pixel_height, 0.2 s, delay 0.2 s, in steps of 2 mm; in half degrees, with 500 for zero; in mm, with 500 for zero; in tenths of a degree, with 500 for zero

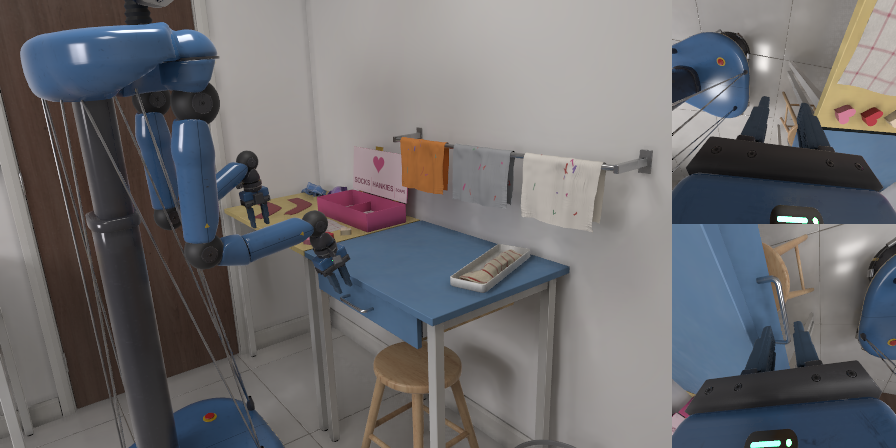R -26 644 1510, 29 94 18, -80 35 -49, 28. L -309 534 1867, 8 100 4, 85 -9 51, 40. Base. Camera 1431, -2 29 96, 100 7 0

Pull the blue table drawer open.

R346293377500501500500 L259221449 B500500500
